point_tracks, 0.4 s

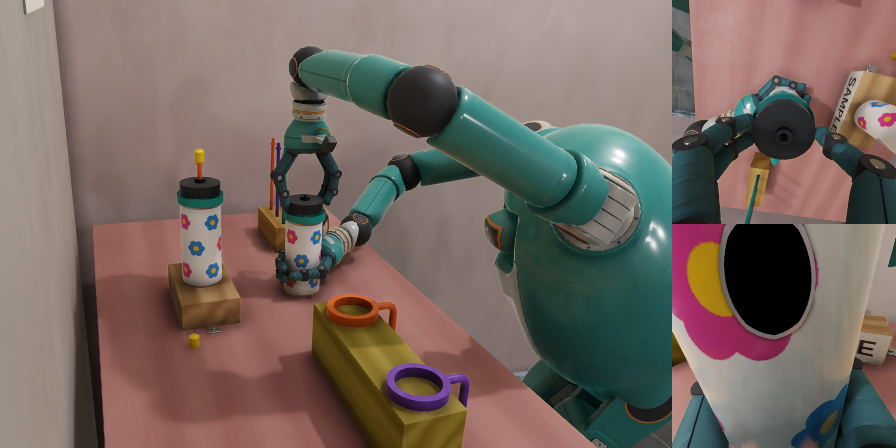R -91 94 1121, -57 34 -75, -82 -23 52, 7, tips 0 -17 142, 12 7 142, -12 7 142. L -57 -49 1106, -6 94 34, -86 13 -49, 64, tips 0 41 146, 12 -40 147, -12 -40 147. Base. Camera 527, 5 -94 -34
0: (323.7, 248.9, 1.211)
1: (292.0, 274.8, 1.114)
2: (280.9, 271.0, 1.128)
3: (0.000, -0.017, 0.142)
4: (0.012, 0.007, 0.142)
5: (-0.012, 0.007, 0.142)
10: (306.9, 132.4, 1.065)
11: (283.8, 198.9, 1.085)
12: (323.8, 194.1, 1.127)
13: (0.000, 0.041, 0.146)
14: (0.012, -0.040, 0.147)
15: (-0.012, -0.040, 0.147)
base: (0.000, 0.000, 0.000)

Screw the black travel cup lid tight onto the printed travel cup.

0: (323.8, 248.7, 1.211)
1: (290.7, 274.3, 1.116)
2: (282.4, 271.4, 1.127)
3: (0.000, 0.009, 0.129)
4: (0.012, -0.005, 0.139)
5: (-0.012, -0.007, 0.137)
10: (307.0, 132.7, 1.065)
11: (288.5, 198.4, 1.091)
12: (319.5, 195.1, 1.121)
13: (0.000, 0.004, 0.134)
14: (0.012, -0.011, 0.140)
15: (-0.012, -0.011, 0.140)
